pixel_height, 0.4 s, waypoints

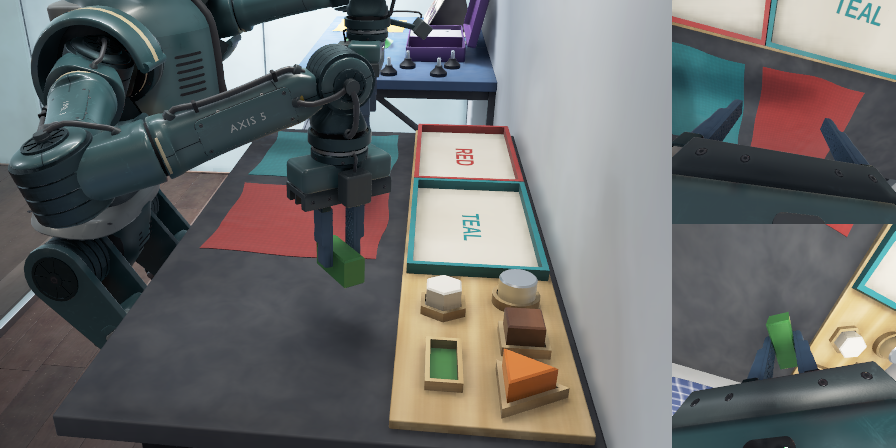R 0 389 741, -1 100 1, 87 0 49, 26. L 45 327 1096, 0 100 0, -13 0 -99, 110. Base. Camera 482, 0 43 90, 100 1 0

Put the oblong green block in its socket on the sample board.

R412284095498553501474 L365113155 B500500500
